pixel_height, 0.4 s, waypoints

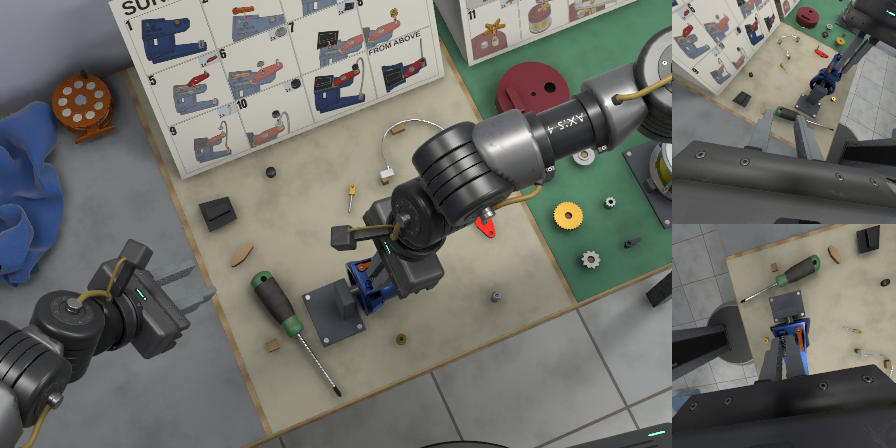R 45 1220 333, -26 96 -11, -39 0 92, 7. L -179 1159 308, 53 71 47, 66 0 -75, 30. Base. Camera 1372, -1 95 31, 100 1 0

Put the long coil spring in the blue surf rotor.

R379274148500500500497 L194281213 B500500500
